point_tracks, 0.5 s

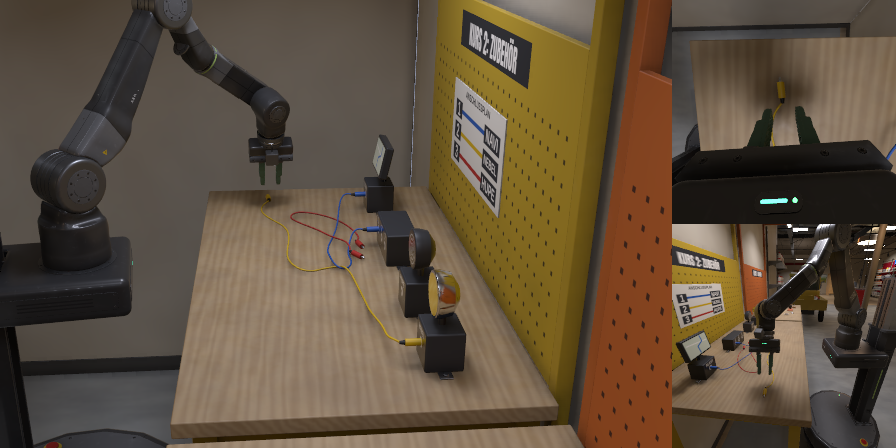R -174 -119 2130, -6 75 65, 99 -6 16, 30. Base. Camera 744, 1 -93 -37
0: (269.7, 141.0, 2.052)
1: (260.0, 178.6, 2.126)
2: (278.7, 177.7, 2.134)
base: (0.000, 0.000, 0.000)

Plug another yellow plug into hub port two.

0: (266.5, 144.1, 2.089)
1: (256.9, 180.8, 2.164)
2: (275.4, 179.9, 2.172)
